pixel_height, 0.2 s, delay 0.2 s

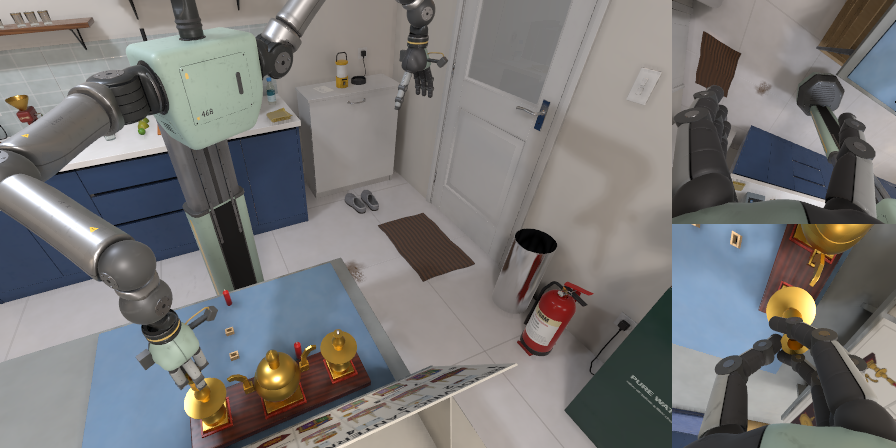R -324 677 365, 0 100 0, 77 0 -64, 24, tips 0 -9 142, 23 -6 143, 0 33 147, -23 -3 144. L 227 388 1106, 0 100 0, -68 0 -74, 126, tips 0 76 145, 23 -74 147, 0 -74 147, -23 -74 147. Base. Camera 906, -2 63 78, 100 3 0

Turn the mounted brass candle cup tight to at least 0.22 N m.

R189370231500523500485t500523485i500505503m500464487r500500500 L411097517 B500500500
